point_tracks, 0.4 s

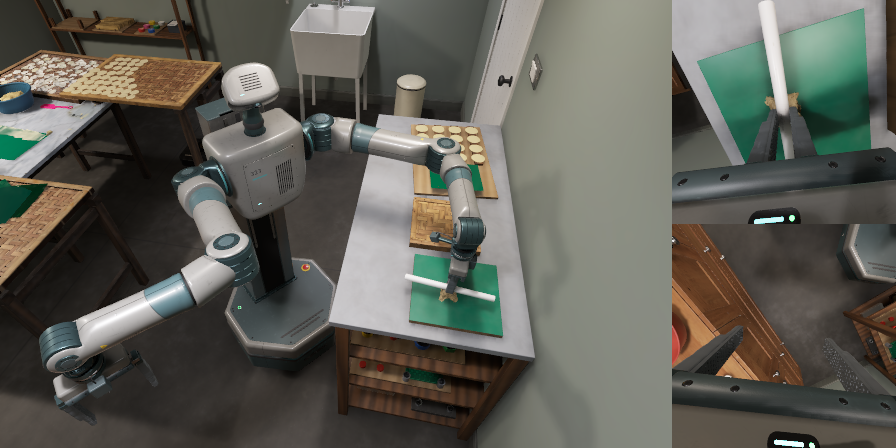R -487 400 901, 1 69 73, 79 -45 41, 128. L 363 197 1247, 2 69 73, 32 -69 65, 19. Base. Camera 1971, -1 -69 -72
0: (98.7, 376.6, 0.814)
1: (88.3, 418.9, 0.870)
2: (153.9, 378.0, 0.931)
10: (457.5, 261.9, 1.159)
11: (450.4, 280.4, 1.259)
12: (448.8, 290.1, 1.234)
base: (0.000, 0.000, 0.000)

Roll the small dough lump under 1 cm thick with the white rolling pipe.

0: (98.9, 376.7, 0.814)
1: (88.5, 419.0, 0.870)
2: (154.2, 378.1, 0.931)
10: (456.2, 264.9, 1.170)
11: (449.6, 281.0, 1.275)
12: (447.3, 294.9, 1.239)
